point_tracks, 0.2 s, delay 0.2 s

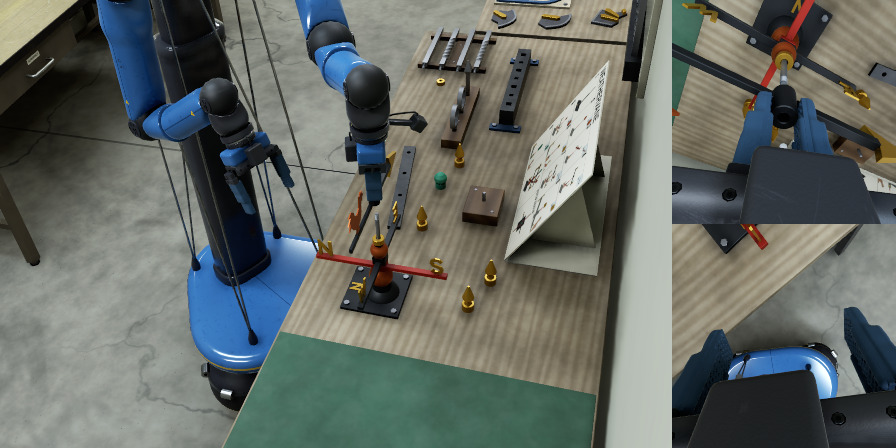R -139 -61 1613, 40 84 37, -72 54 -43, 94. L 71 -65 1465, 9 74 66, 1 -67 75, 21. Base. Camera 1214, -9 -74 -66
0: (241.5, 142.6, 1.568)
1: (288.3, 179.3, 1.638)
2: (246.1, 208.3, 1.589)
10: (369.3, 135.6, 1.386)
11: (372.9, 181.2, 1.481)
12: (373.5, 195.2, 1.450)
base: (0.000, 0.000, 0.000)

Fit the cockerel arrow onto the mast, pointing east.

0: (241.2, 142.5, 1.569)
1: (288.0, 179.2, 1.638)
2: (245.8, 208.2, 1.589)
10: (372.1, 148.3, 1.406)
11: (375.3, 196.3, 1.492)
12: (375.6, 203.1, 1.477)
